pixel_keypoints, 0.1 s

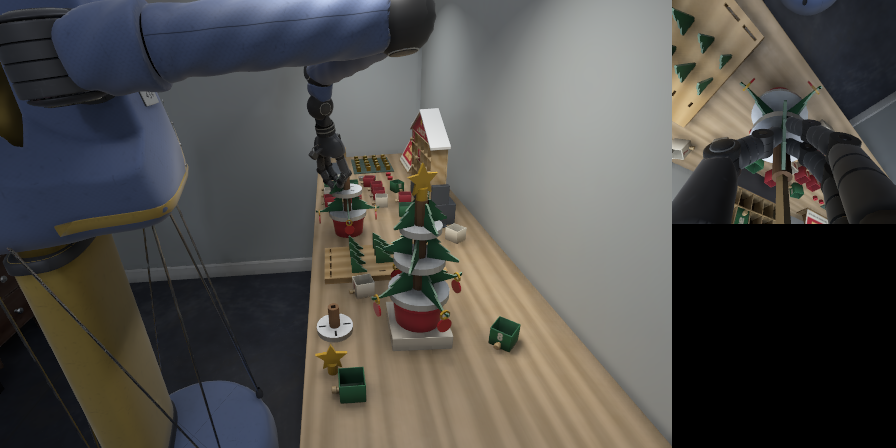R 4 -139 1245, 19 77 61, -73 -31 61, 0, tips 0 -11 176, 15 9 178, -15 9 178. Base. Camera 611, -6 -90 -43

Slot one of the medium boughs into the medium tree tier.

R493390502502439502498437502t500519490i500486493m500485493 B500500500
